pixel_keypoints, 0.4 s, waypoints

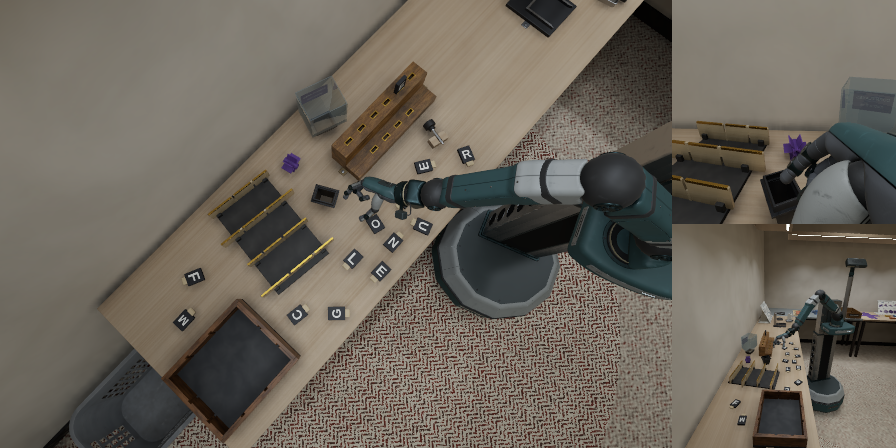R 52 -49 1089, -57 53 63, -58 -80 15, 39, tips 15 9 125, 15 84 126, 6 43 74. Base. Camera 1221, 0 -19 -98

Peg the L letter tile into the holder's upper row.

R553491580536536577525517575t500500500i500500500 B500500500
